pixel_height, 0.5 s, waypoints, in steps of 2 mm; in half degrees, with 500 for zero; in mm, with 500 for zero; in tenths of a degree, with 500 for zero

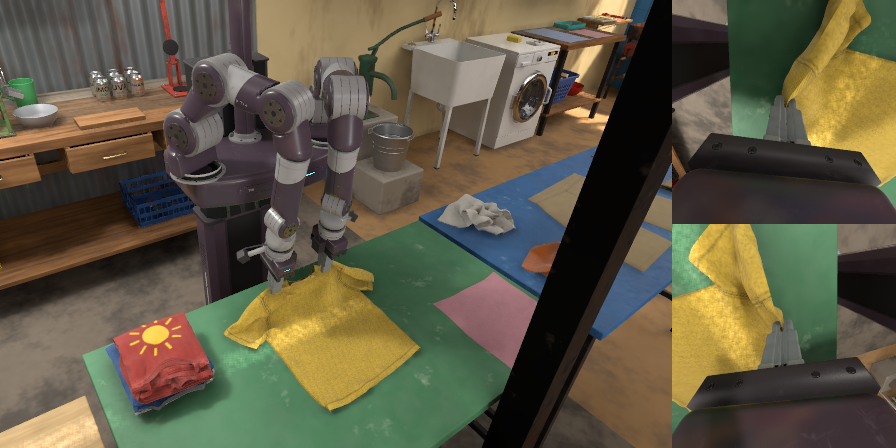R -110 823 952, -10 99 13, -54 -16 83, 3. L 16 819 1043, -9 99 11, 62 15 -77, 4. Base. Camera 1709, 3 55 84, 100 -6 0

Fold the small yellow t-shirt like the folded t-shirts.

R271282443502495500502 L320262445502506503502
